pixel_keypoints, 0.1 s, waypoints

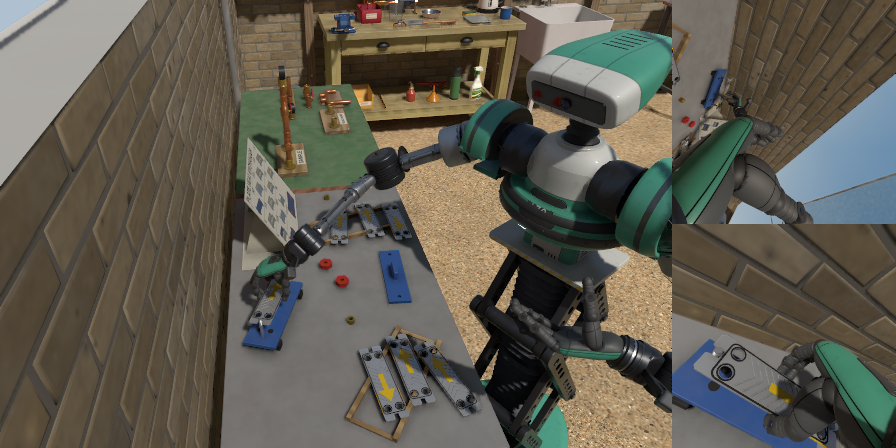R -172 189 1350, -1 81 59, -97 -14 18, 51, tips 15 12 124, 23 78 125, 7 78 125, -10 43 55, -22 42 51. L 349 119 818, -47 -88 -7, 83 -41 -39, 96, tips 15 12 123, 21 -106 124, 4 -106 125, -13 -107 122, -28 -104 102. Base. Camera 1028, -2 -81 -58

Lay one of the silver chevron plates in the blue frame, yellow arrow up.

R435570516447622518427616515t499512499i500494500m499493499r500500500l500500500 L746704497749589499678627499 B500500500
